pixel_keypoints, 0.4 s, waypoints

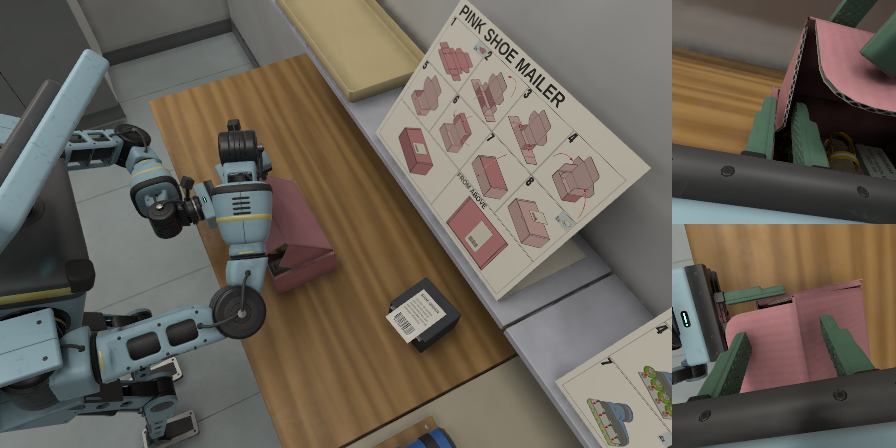R -207 -99 1127, -9 22 97, 88 -44 18, 66. L -223 -82 1209, 89 -35 29, 45 75 -48, 16. Base. Camera 1905, 0 -55 -84

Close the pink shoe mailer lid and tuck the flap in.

R407410500396447501427425500 L346439502396451501396430505 B500500500
